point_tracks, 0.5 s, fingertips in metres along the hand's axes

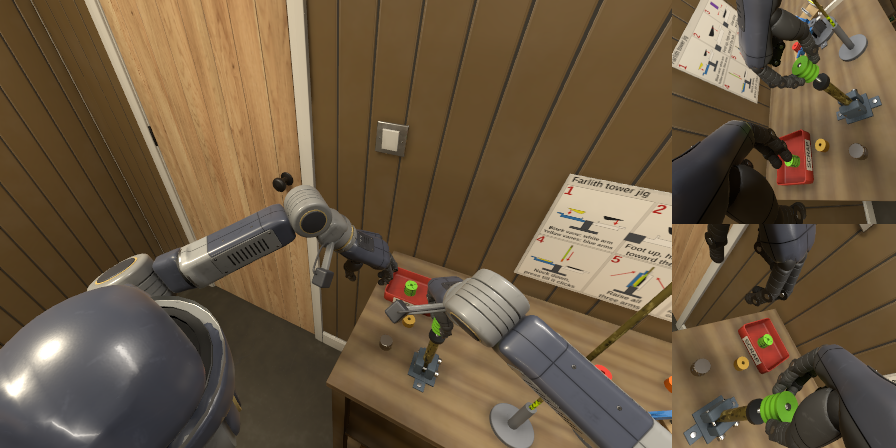R 202 187 555, 18 77 61, 4 -63 78, 25, tips 14 24 125, 23 63 125, 6 65 125, -10 43 56, -22 41 51. L 68 115 624, 1 59 80, -100 -1 2, 46, tips 15 -16 124, 24 -77 125, 6 -77 125, -10 -40 66, -22 -39 59. Base. Camera 691, 0 -78 -63
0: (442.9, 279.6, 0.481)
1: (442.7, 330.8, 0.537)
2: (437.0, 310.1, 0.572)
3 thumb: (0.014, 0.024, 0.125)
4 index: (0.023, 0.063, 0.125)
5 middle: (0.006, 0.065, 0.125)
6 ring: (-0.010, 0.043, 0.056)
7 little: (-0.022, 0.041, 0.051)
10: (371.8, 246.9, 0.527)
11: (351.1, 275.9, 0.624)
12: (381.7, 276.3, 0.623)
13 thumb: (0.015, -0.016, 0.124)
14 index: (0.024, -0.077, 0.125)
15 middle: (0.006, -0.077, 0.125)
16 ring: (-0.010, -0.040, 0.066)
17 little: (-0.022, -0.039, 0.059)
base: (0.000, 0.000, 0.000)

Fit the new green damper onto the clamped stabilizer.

0: (440.9, 284.8, 0.490)
1: (439.9, 331.0, 0.552)
2: (436.3, 317.5, 0.575)
3 thumb: (0.016, 0.042, 0.121)
4 index: (0.022, 0.055, 0.123)
5 middle: (0.006, 0.058, 0.122)
6 ring: (-0.011, 0.043, 0.056)
10: (371.8, 246.9, 0.527)
11: (351.1, 275.8, 0.624)
12: (381.7, 276.3, 0.623)
